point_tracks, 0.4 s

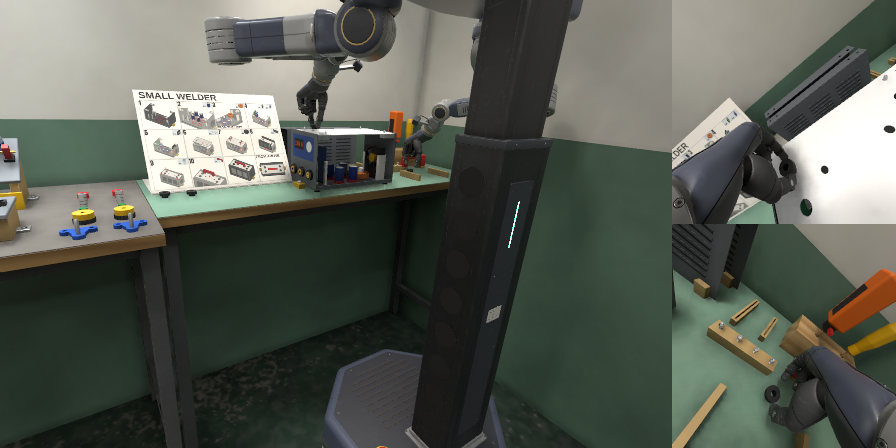R 297 -241 1451, -5 94 33, -55 -30 78, 23, tips 15 20 124, 16 73 125, 6 44 74, -9 40 66, -21 39 59. L -65 -312 1138, -5 94 34, 54 31 -78, 11, tips 15 -29 124, 15 -65 125, 7 -45 63, -10 -43 56, -22 -42 50. Base. Camera 1104, 5 -94 -34
0: (413.7, 130.9, 1.411)
1: (413.9, 163.0, 1.435)
2: (406.2, 161.1, 1.468)
3: (0.015, 0.020, 0.124)
4: (0.016, 0.073, 0.125)
5: (0.006, 0.044, 0.074)
6: (-0.009, 0.040, 0.066)
7: (-0.021, 0.039, 0.059)
10: (315.4, 80.9, 1.098)
11: (316.6, 122.8, 1.126)
12: (311.6, 121.8, 1.150)
13: (0.015, -0.029, 0.124)
14: (0.015, -0.065, 0.125)
15: (0.007, -0.045, 0.063)
16: (-0.010, -0.043, 0.056)
17: (-0.022, -0.042, 0.050)
base: (0.000, 0.000, 0.000)

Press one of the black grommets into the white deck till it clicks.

0: (413.7, 130.9, 1.411)
1: (413.9, 163.0, 1.434)
2: (406.2, 161.1, 1.468)
4: (0.015, 0.073, 0.125)
10: (315.2, 83.5, 1.100)
11: (315.6, 125.1, 1.133)
12: (312.4, 124.4, 1.148)
13: (0.016, -0.042, 0.120)
14: (0.017, -0.052, 0.121)
